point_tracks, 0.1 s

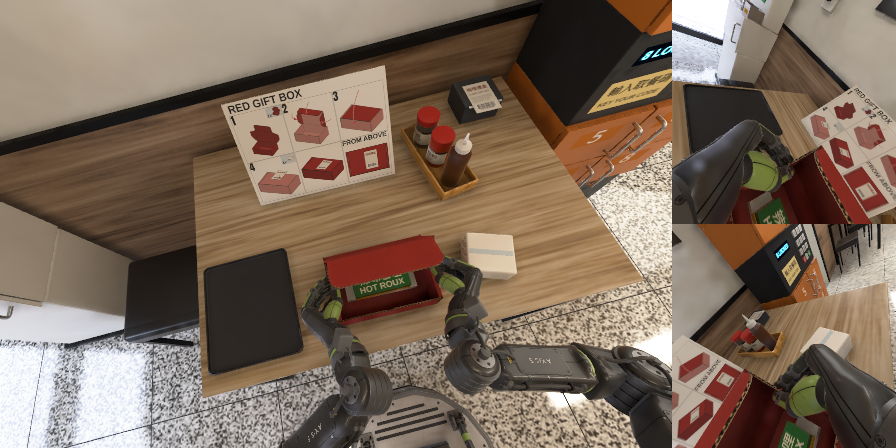R 210 74 638, -46 -49 74, 88 -38 29, 0, tips 15 37 124, 21 50 125, 4 52 125, -13 51 122, -28 49 109. L -13 126 638, 22 -65 73, 95 -4 -32, 0, tips 14 -39 124, 21 -53 125, 4 -55 126, -13 -54 122, -28 -51 110. Base. Camera 796, -11 -41 -90
0: (481.8, 296.4, 0.549)
1: (431.3, 260.3, 0.635)
2: (438.8, 256.4, 0.641)
3: (0.015, 0.037, 0.124)
4: (0.021, 0.050, 0.125)
5: (0.004, 0.052, 0.125)
6: (-0.013, 0.051, 0.122)
7: (-0.028, 0.049, 0.109)
10: (313.0, 335.2, 0.551)
11: (333.1, 283.0, 0.635)
12: (324.2, 282.8, 0.642)
13: (0.014, -0.039, 0.124)
14: (0.021, -0.053, 0.125)
15: (0.004, -0.055, 0.126)
16: (-0.013, -0.054, 0.122)
17: (-0.028, -0.051, 0.110)
base: (0.000, 0.000, 0.000)

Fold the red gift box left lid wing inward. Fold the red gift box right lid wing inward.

0: (480.3, 305.5, 0.564)
1: (430.5, 269.2, 0.649)
2: (437.6, 265.0, 0.655)
3: (0.017, 0.055, 0.118)
4: (0.020, 0.046, 0.123)
5: (0.004, 0.048, 0.123)
6: (-0.012, 0.048, 0.121)
7: (-0.028, 0.048, 0.109)
10: (315.5, 342.9, 0.563)
11: (335.9, 290.7, 0.647)
12: (327.1, 290.1, 0.653)
13: (0.018, -0.056, 0.118)
14: (0.020, -0.046, 0.121)
15: (0.005, -0.050, 0.124)
16: (-0.012, -0.050, 0.120)
